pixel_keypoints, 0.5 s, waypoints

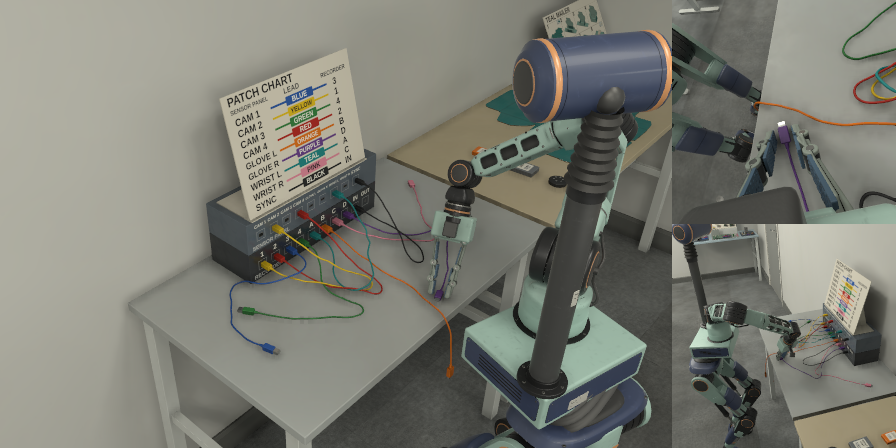R 256 154 1765, -19 97 11, -92 -22 31, 28. Base. Camera 1149, 0 -82 -57

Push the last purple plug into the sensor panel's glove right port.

R613521499606594502599591497 B500500500
